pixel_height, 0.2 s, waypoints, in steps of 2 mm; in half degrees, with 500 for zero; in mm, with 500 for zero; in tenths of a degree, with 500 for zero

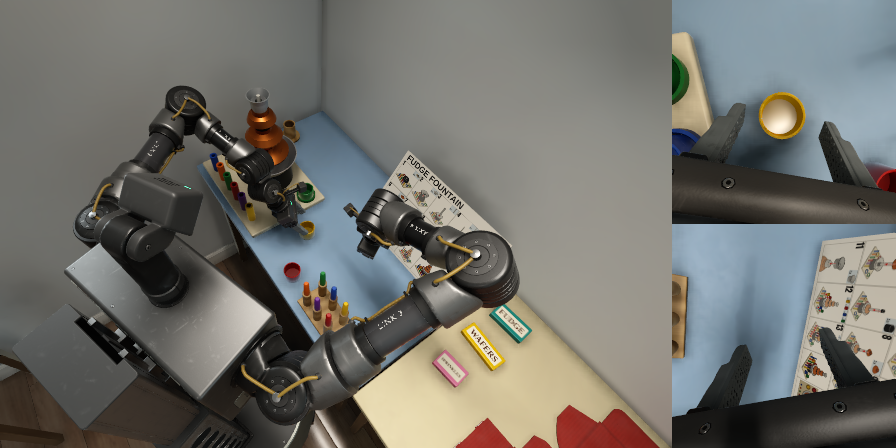R 141 896 533, 9 94 34, 47 -34 81, 68. L -66 1046 696, 49 87 7, 15 0 -99, 74. Base. Camera 1867, 3 83 55, 100 -4 0

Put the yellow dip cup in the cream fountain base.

L303222405500501500500 B500500500
